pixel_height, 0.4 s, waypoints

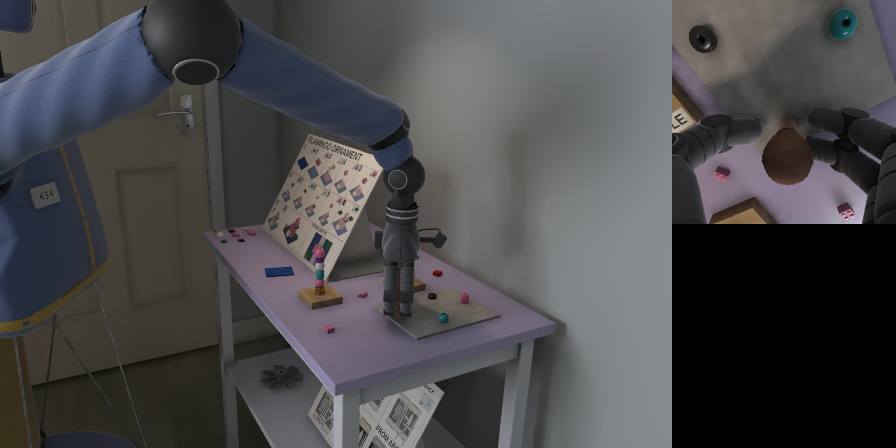R 123 494 1023, -1 100 0, -12 0 -99, 38, tips 0 -31 159, 15 30 160, -15 29 160. Base. Camera 508, 0 30 95, 100 0 0

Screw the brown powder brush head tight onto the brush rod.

R397306015500500500485t500507500i500491500m500492501
